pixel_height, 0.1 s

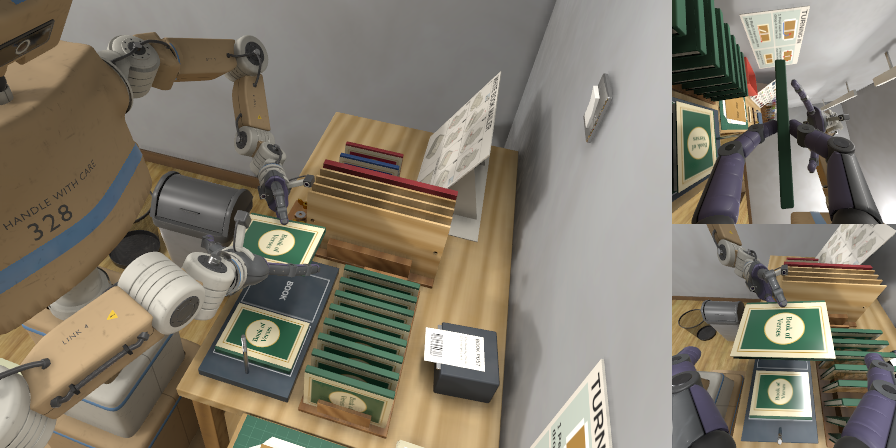R -86 653 594, 23 58 78, 96 1 -29, 126, tips 0 -96 130, 0 97 132. L -56 693 710, 23 -10 -97, -11 -99 7, 6, tips 0 11 144, 0 -12 146. Base. Camera 914, 4 69 72, 100 -6 0

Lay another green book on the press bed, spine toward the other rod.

R262251261499500499500t500500501i500499501 L284223221500500500494t500475486i500542470
